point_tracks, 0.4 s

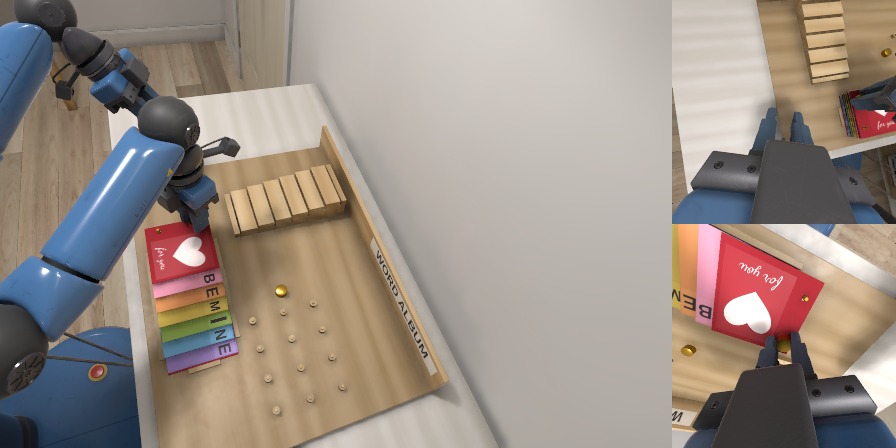R -254 -9 717, -14 55 82, -80 -55 24, 21. L -320 -193 744, 45 50 74, 0 83 -56, 24. Base. Camera 692, 14 -55 -82
0: (181.8, 174.5, 0.618)
1: (201.7, 224.5, 0.712)
2: (185.3, 211.8, 0.722)
10: (107.3, 68.8, 0.655)
11: (160.5, 127.6, 0.732)
12: (166.1, 111.5, 0.756)
base: (0.000, 0.000, 0.000)

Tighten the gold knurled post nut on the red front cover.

0: (181.9, 174.5, 0.619)
1: (195.4, 222.4, 0.713)
2: (191.8, 214.0, 0.721)
10: (107.2, 68.8, 0.655)
11: (160.4, 127.6, 0.731)
12: (166.0, 111.5, 0.756)
